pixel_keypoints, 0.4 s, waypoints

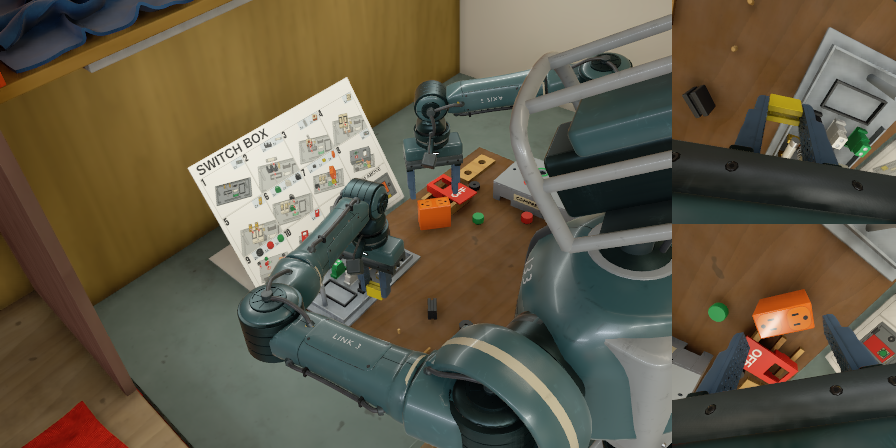R 201 -71 1368, 12 76 64, -99 13 3, 76. L 73 116 1225, 12 75 64, -85 -26 47, 31. Base. Camera 957, -12 -76 -64

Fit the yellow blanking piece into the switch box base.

R595375500619443500573452500 L507504518503576510526574525 B500500500
